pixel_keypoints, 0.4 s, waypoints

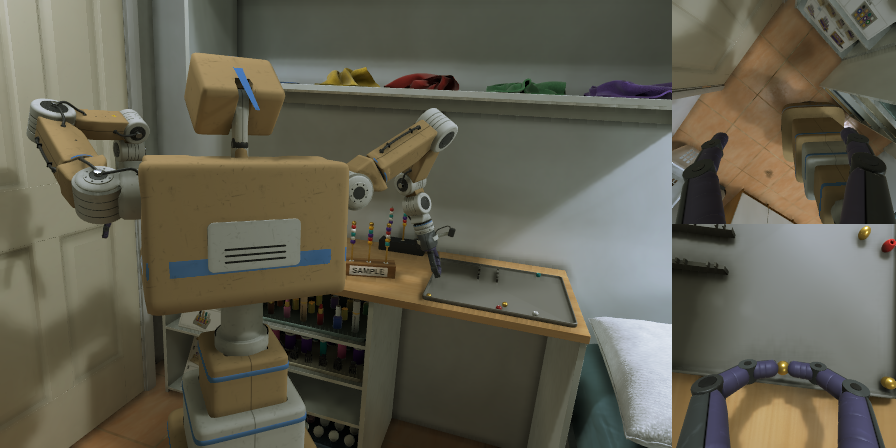R 320 161 1423, 32 94 14, -26 23 -94, 9, tips 0 -14 130, 0 11 130. L -582 23 1322, -5 97 25, 91 -6 41, 126, tips 0 75 146, 0 -74 147. Base. Camera 521, 5 -97 -25

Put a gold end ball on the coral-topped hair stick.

R581493523591542532593544538t500504498i500492497 L296449500 B500500500
